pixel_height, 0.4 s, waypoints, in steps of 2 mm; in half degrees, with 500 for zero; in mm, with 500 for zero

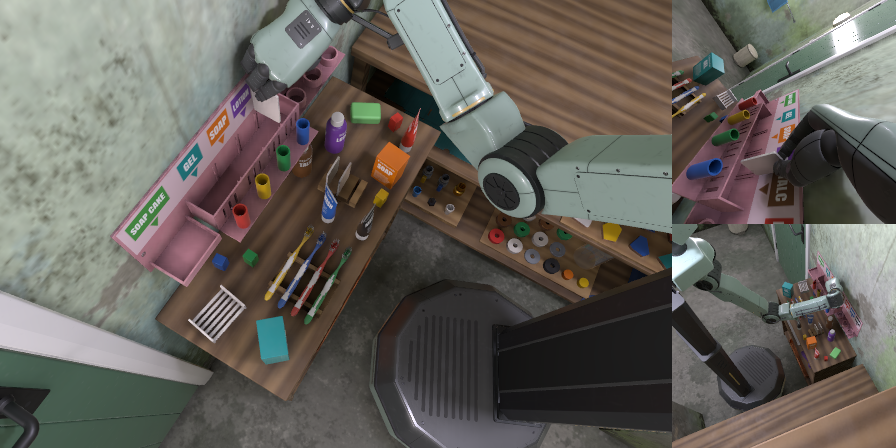R -70 609 467, -45 88 14, -58 -17 -80, 0, tips 20 46 148, 23 64 150, 8 53 76, -14 51 67. Camera 1654, 7 93 37, 100 -7 0

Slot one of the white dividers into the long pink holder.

R264092518499500500500t502509497i501491497m500500500r500500500
